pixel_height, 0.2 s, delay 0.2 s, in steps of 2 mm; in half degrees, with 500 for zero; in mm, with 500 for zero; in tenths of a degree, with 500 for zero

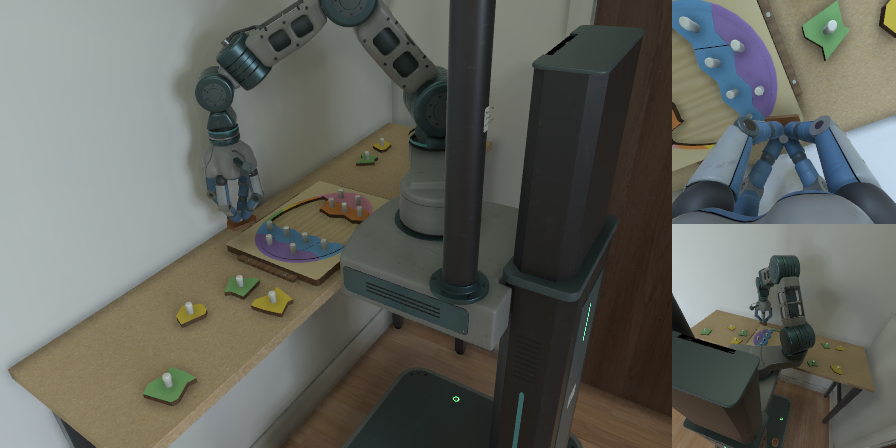R -249 568 1003, -1 100 0, -97 -1 25, 8, tips 0 -14 157, 14 0 157, 0 14 158, -14 0 157. Base. Camera 1454, -4 52 85, 100 8 0

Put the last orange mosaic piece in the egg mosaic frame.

R278192443501465499492t500509496i490500495m500487493r512500494 B500500500
